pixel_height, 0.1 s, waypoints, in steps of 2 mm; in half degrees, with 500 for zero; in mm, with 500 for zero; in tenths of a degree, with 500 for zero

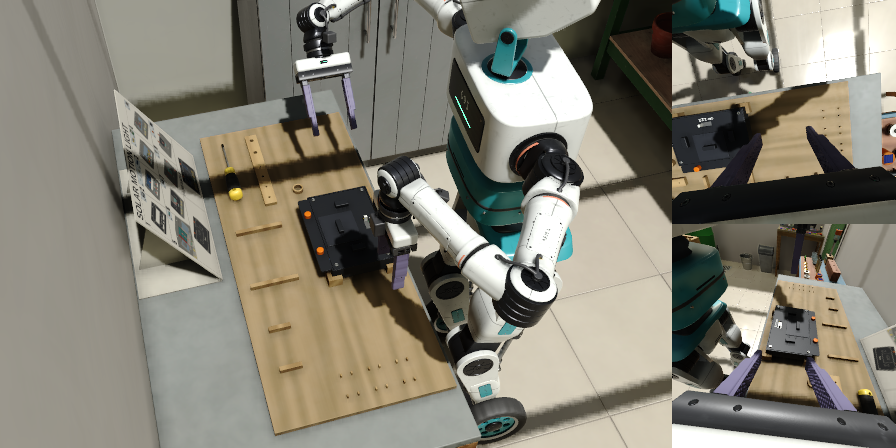R 2 1275 1374, 20 67 -72, -96 -1 -27, 80. L 116 1272 966, 0 100 0, 27 0 -96, 80. Base. Camera 2312, 0 76 65, 100 0 0

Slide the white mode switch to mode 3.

done
